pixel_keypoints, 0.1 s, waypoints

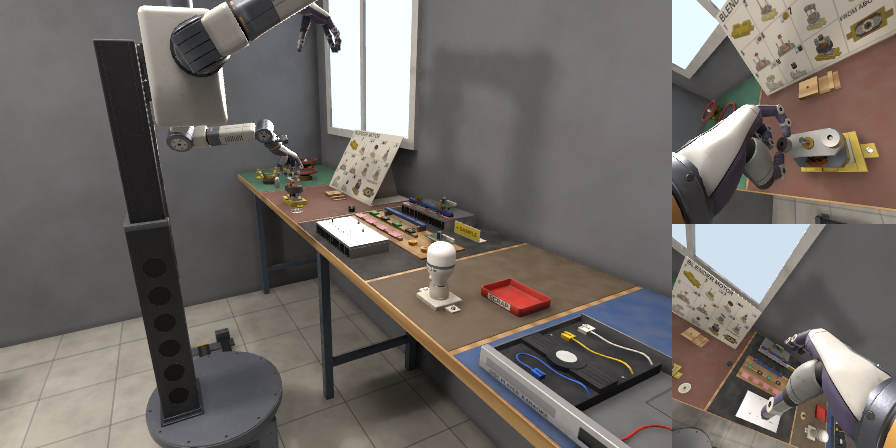R -59 -552 1239, 3 95 32, 91 -15 38, 96, tips 15 -12 123, 21 106 124, 4 106 125, -13 107 122, -28 104 102. L -194 -202 1664, 1 94 35, -69 26 -68, 5, tips 6 -33 106, 30 -61 107, 7 -44 69, -10 -41 63, -21 -40 56. Camera 1237, -3 -95 -31

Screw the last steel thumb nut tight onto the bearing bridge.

R479173500 L452385500450428497457426502t513505499i488494500m500500499r500500500l500500499
